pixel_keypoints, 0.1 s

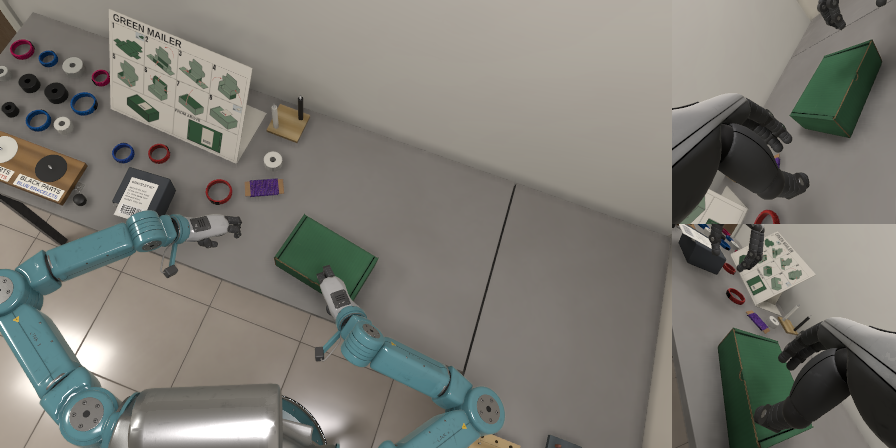R -19 163 1238, -13 12 98, -29 -95 7, 60, tips 15 9 124, 21 84 125, 5 84 126. L -269 35 1275, 11 28 95, -89 45 -3, 41, tips 15 -19 124, 21 -75 126, 4 -74 125. Base. Camera 1381, 5 -36 -93

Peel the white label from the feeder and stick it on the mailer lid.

R498603500t499501500i500500500m500500500 L351497501361525501379505502t500495499i500505499m500502500
